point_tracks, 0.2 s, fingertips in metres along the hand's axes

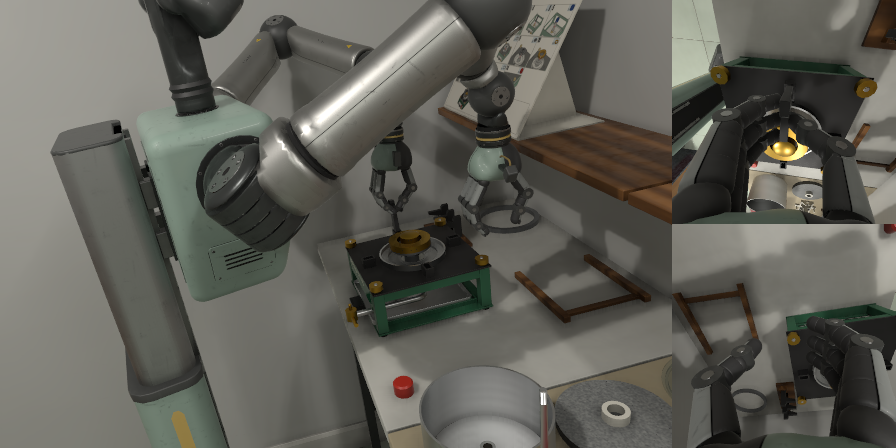R 300 -9 1000, 16 91 39, -98 20 -5, 51, tips 0 -35 145, 23 33 146, 0 34 147, -23 33 147. L 133 -43 1231, 9 95 30, 98 -14 14, 4, tips 0 12 144, 23 -10 146, 0 -9 147, -23 -8 147. Base. Camera 1448, -17 -91 -38
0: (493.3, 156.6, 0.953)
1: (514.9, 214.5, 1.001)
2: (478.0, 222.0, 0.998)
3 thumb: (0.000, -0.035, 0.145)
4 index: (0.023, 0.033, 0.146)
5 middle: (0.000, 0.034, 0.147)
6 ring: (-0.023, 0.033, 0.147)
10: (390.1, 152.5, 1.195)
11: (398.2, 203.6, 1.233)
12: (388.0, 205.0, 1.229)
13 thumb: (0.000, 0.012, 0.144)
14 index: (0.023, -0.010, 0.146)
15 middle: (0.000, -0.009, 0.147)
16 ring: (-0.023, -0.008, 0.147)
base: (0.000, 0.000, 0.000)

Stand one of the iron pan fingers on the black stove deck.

0: (493.3, 156.5, 0.953)
1: (515.0, 214.5, 1.001)
2: (477.9, 222.0, 0.998)
4 index: (0.023, 0.033, 0.147)
6 ring: (-0.023, 0.034, 0.146)
10: (390.6, 152.8, 1.195)
11: (397.7, 204.0, 1.233)
12: (389.3, 205.2, 1.230)
13 thumb: (0.000, -0.011, 0.132)
14 index: (0.023, 0.002, 0.141)
15 middle: (0.000, 0.003, 0.142)
16 ring: (-0.023, 0.004, 0.141)
